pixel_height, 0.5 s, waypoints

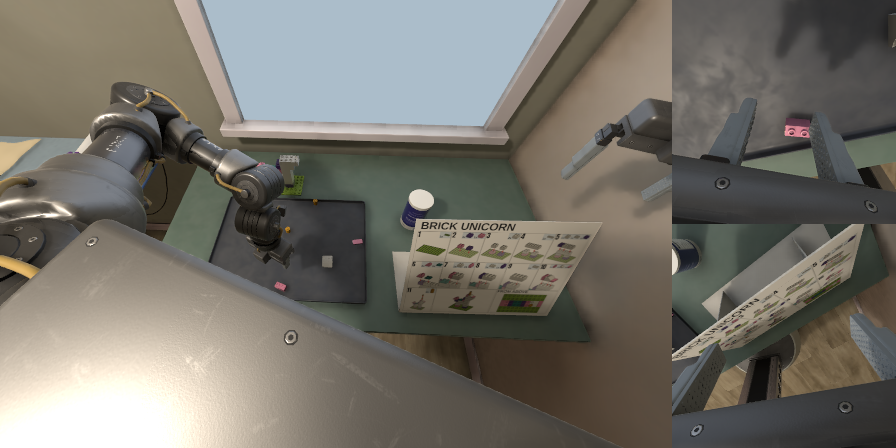R 456 309 274, 0 100 0, 92 0 -39, 110. L -165 648 279, 0 100 1, 86 1 -51, 47. Head 23 58. Camera 736, 0 85 52, 100 0 0

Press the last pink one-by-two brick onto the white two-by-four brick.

R609180427 L278282054500485500500
